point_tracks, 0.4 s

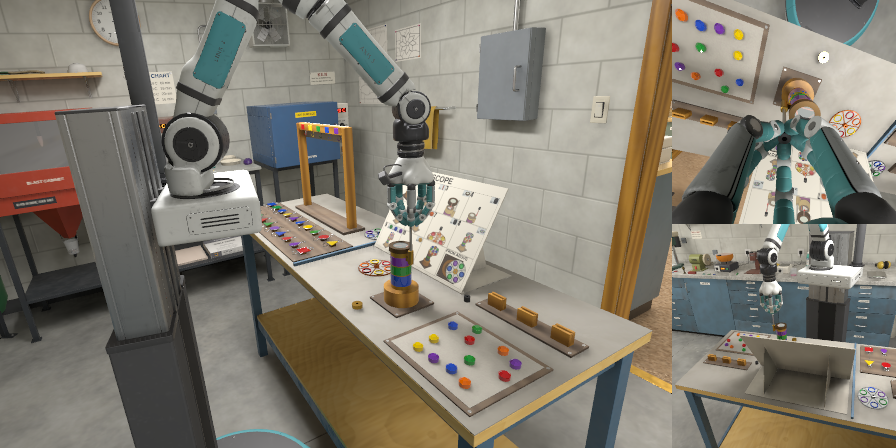R 176 -11 943, 6 94 32, 15 -33 93, 11, tips 0 -12 146, 12 -4 146, 8 12 146, -8 11 146, -12 -4 146. Base. Camera 535, -6 -95 -32
0: (409.8, 167.7, 0.904)
1: (409.9, 220.3, 0.929)
2: (409.5, 216.1, 0.957)
3: (0.000, -0.012, 0.146)
4: (0.012, -0.004, 0.146)
5: (0.008, 0.012, 0.146)
6: (-0.008, 0.011, 0.146)
7: (-0.012, -0.004, 0.146)
base: (0.000, 0.000, 0.000)

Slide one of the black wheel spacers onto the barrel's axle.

0: (409.9, 173.3, 0.909)
1: (410.0, 224.8, 0.938)
2: (409.8, 222.0, 0.957)
3: (0.000, -0.005, 0.142)
4: (0.000, -0.002, 0.139)
5: (0.001, 0.003, 0.140)
6: (-0.002, 0.002, 0.140)
7: (-0.002, 0.001, 0.139)
